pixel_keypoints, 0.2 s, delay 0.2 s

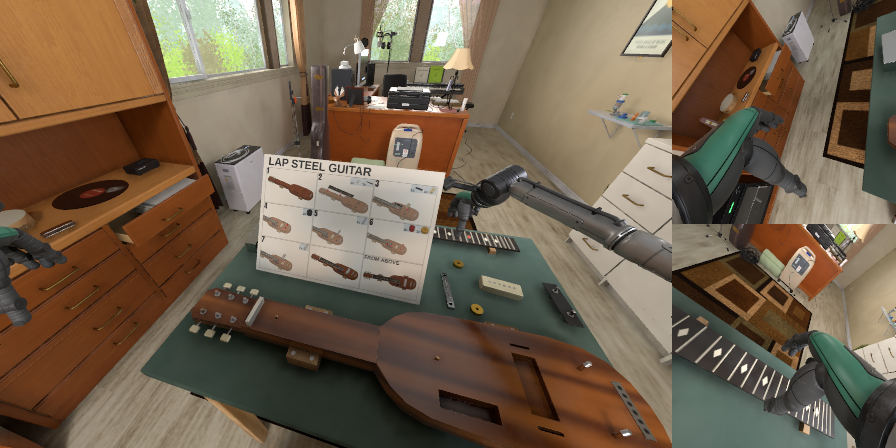R 362 -4 677, 0 77 63, 23 -62 75, 82, tips 15 -2 124, 24 95 125, 6 95 125, -10 40 66, -22 39 60. L -452 92 341, 1 78 62, 47 55 -69, 96, tips 15 12 123, 21 -106 124, 4 -106 125, -13 -107 122, -28 -104 102. Base. Head 0 30. Camera 1291, 0 -79 -62

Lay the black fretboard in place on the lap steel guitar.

R626452504614519504609488503t500499500i500500500m500500500r500500500l500500500 L131496500185636500219551500t500500500m500500500r500500500 B500500500
